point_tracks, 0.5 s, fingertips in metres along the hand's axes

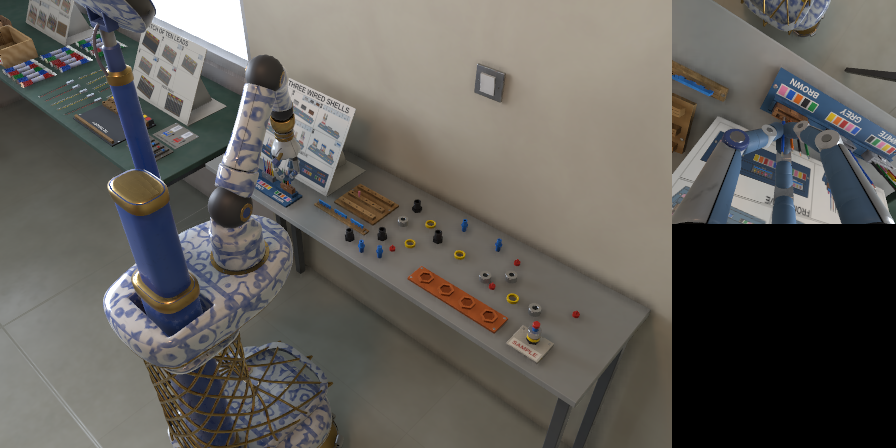R -151 -154 2077, 5 76 65, -70 -44 56, 0, tips 0 -8 146, 6 3 146, -6 3 146. Base. Camera 2099, -4 -75 -66
0: (284.6, 144.0, 1.999)
1: (290.2, 176.5, 2.071)
2: (286.1, 174.1, 2.082)
3 thumb: (0.000, -0.008, 0.146)
4 index: (0.006, 0.003, 0.146)
5 middle: (-0.006, 0.003, 0.146)
base: (0.000, 0.000, 0.000)

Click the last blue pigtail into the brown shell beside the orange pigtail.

0: (285.2, 149.3, 2.012)
1: (290.8, 181.4, 2.084)
2: (286.7, 178.9, 2.096)
3 thumb: (0.000, 0.001, 0.141)
4 index: (-0.003, -0.003, 0.140)
5 middle: (0.003, -0.003, 0.140)
